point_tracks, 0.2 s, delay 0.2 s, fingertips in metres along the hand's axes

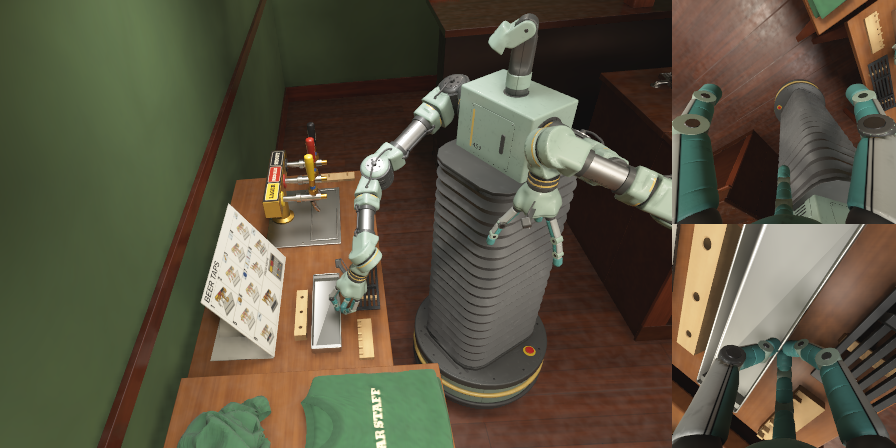R 20 264 1512, -27 73 62, 96 19 19, 1, tips 0 -13 147, 6 4 146, -5 4 146. L 431 32 1073, 8 76 65, -100 4 8, 142, tips 0 82 147, 71 -41 147, -71 -41 147. Base. Camera 1204, -8 -76 -65
0: (352.4, 281.8, 1.437)
1: (338.0, 306.2, 1.510)
2: (344.5, 307.3, 1.514)
3 thumb: (0.000, -0.013, 0.147)
4 index: (0.006, 0.004, 0.146)
5 middle: (-0.005, 0.004, 0.146)
10: (538.0, 194.9, 0.995)
11: (490.7, 238.8, 1.079)
12: (565.2, 236.2, 1.066)
13 thumb: (0.000, 0.082, 0.147)
14 index: (0.071, -0.041, 0.147)
15 middle: (-0.071, -0.041, 0.147)
base: (0.000, 0.000, 0.000)

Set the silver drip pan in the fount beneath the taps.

0: (352.1, 273.8, 1.430)
1: (337.4, 298.7, 1.502)
2: (344.2, 299.9, 1.506)
3 thumb: (0.000, 0.002, 0.139)
4 index: (-0.011, -0.006, 0.134)
5 middle: (0.010, -0.006, 0.134)
10: (538.0, 195.0, 0.995)
11: (490.8, 238.9, 1.079)
12: (565.3, 236.2, 1.066)
